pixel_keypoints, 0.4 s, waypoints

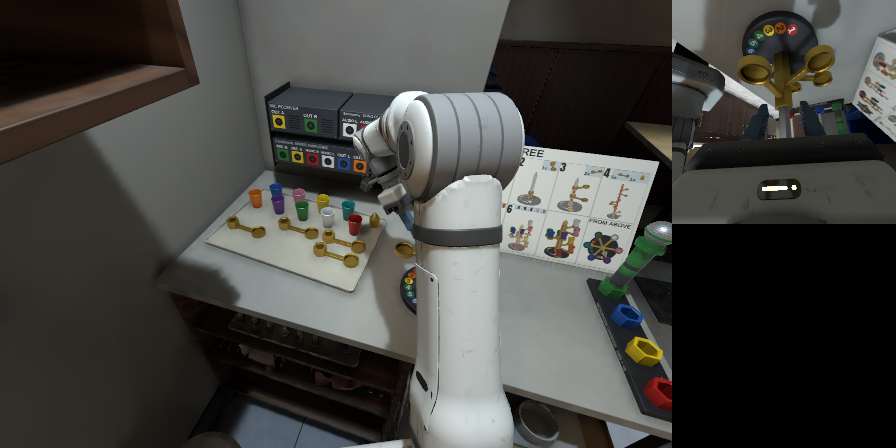R 197 9 687, 52 83 17, 60 -50 62, 44. Base. Head -6 39. Camera 621, 0 -77 -63

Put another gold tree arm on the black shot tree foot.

R509429519538496563538471572 B500500500
